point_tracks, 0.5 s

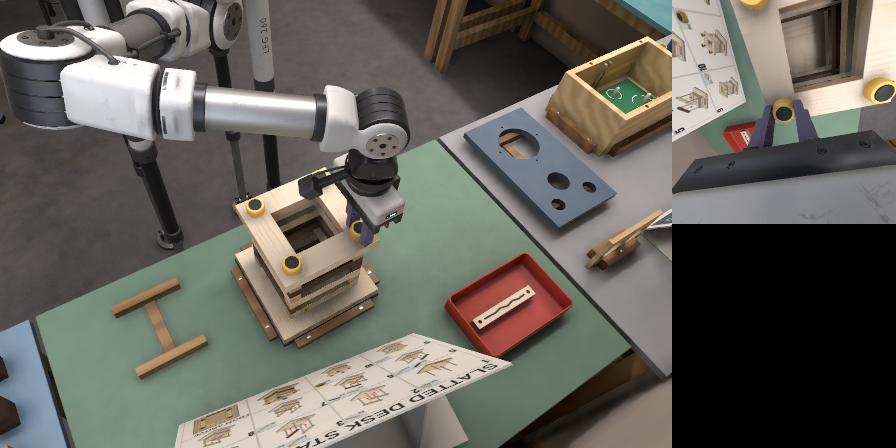R 37 7 763, -6 56 83, -53 -72 45, 27. Base. Camera 841, 6 -56 -83
0: (368.0, 178.4, 0.664)
1: (367.4, 238.6, 0.753)
2: (350.6, 216.5, 0.774)
base: (0.000, 0.000, 0.000)

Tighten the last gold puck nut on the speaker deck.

0: (367.6, 178.9, 0.666)
1: (371.6, 241.4, 0.753)
2: (345.8, 214.3, 0.778)
